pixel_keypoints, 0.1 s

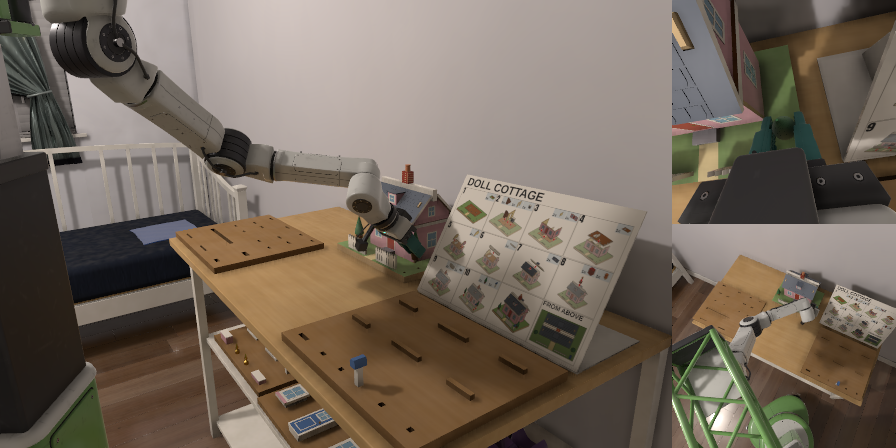R 199 63 1287, 61 58 54, 52 23 -83, 26. Base. Camera 1314, -3 -96 -29

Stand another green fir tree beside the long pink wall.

R554500506578539498583542514
